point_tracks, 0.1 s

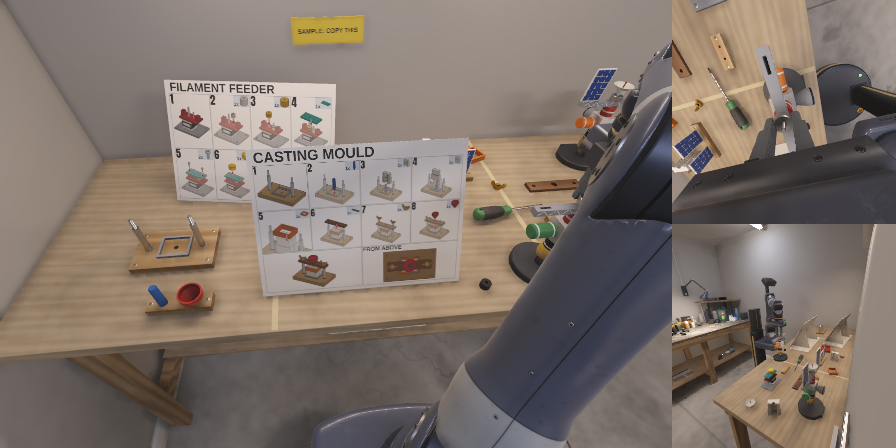R 453 -45 592, 1 68 74, 12 73 -67, 24. Base. Head -5 47. Camera 1510, 0 -68 -73
0: (629.7, 140.5, 0.503)
1: (578.6, 189.7, 0.607)
2: (594.2, 206.4, 0.577)
base: (0.000, 0.000, 0.000)
head: (-0.087, 0.820)

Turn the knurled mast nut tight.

0: (629.5, 142.3, 0.504)
1: (584.9, 195.5, 0.599)
2: (586.5, 202.7, 0.587)
head: (-0.086, 0.820)
